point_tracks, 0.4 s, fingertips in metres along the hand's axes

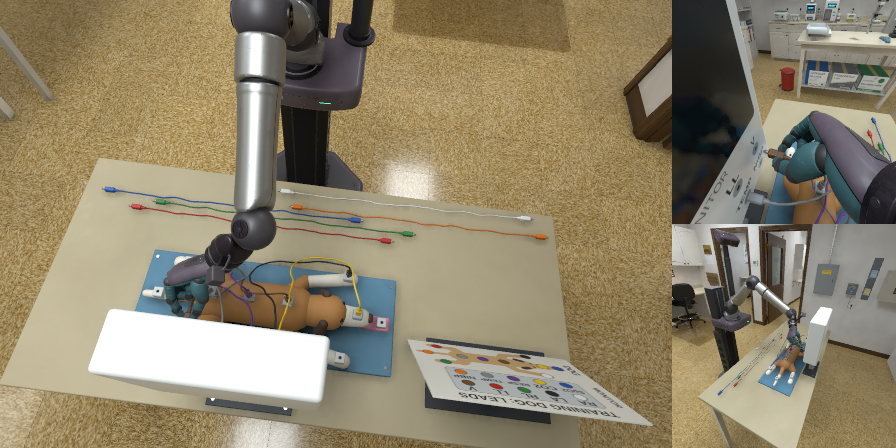R -285 171 807, -16 87 47, -98 -19 3, 2, tips 16 34 124, 16 58 125, 7 45 63, -10 43 57, -22 42 51. Base. Camera 1079, 5 -44 -90
0: (185.1, 260.6, 0.750)
1: (191.3, 313.8, 0.806)
2: (180.1, 311.5, 0.807)
3 thumb: (0.016, 0.034, 0.124)
4 index: (0.016, 0.058, 0.125)
5 middle: (0.007, 0.045, 0.063)
6 ring: (-0.010, 0.043, 0.057)
7 little: (-0.022, 0.042, 0.051)
base: (0.000, 0.000, 0.000)

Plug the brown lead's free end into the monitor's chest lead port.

0: (182.1, 267.5, 0.741)
1: (188.1, 320.7, 0.797)
2: (177.8, 318.6, 0.797)
3 thumb: (0.017, 0.041, 0.122)
4 index: (0.017, 0.050, 0.123)
7 little: (-0.022, 0.041, 0.051)
